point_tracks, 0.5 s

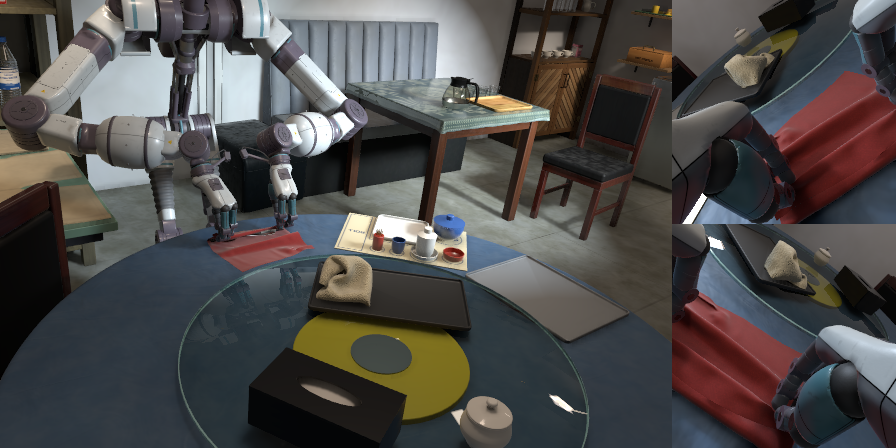R -318 28 1634, -6 92 40, 61 35 -71, 0, tips 21 55 150, 30 67 153, 6 68 152. L -165 -6 1736, -7 92 38, -47 -37 80, 0, tips 21 -53 152, 29 -70 155, 6 -66 152. Base. Camera 794, 9 -90 -43
0: (221.1, 192.9, 1.586)
1: (220.0, 231.6, 1.641)
2: (223.4, 234.1, 1.627)
3: (0.021, 0.055, 0.150)
4: (0.030, 0.067, 0.153)
5: (0.006, 0.068, 0.152)
10: (281.2, 183.0, 1.690)
11: (278.5, 219.9, 1.744)
12: (281.1, 222.3, 1.728)
13: (0.021, -0.053, 0.152)
14: (0.029, -0.070, 0.155)
15: (0.006, -0.066, 0.152)
base: (0.000, 0.000, 0.000)

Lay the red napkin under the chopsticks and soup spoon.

0: (219.9, 190.5, 1.589)
1: (217.7, 228.3, 1.649)
2: (223.5, 232.7, 1.625)
3: (0.021, 0.039, 0.153)
4: (0.030, 0.077, 0.155)
5: (0.006, 0.076, 0.154)
10: (280.3, 180.6, 1.695)
11: (276.9, 216.8, 1.753)
12: (281.0, 220.5, 1.728)
13: (0.021, -0.040, 0.153)
14: (0.029, -0.075, 0.154)
15: (0.006, -0.074, 0.154)
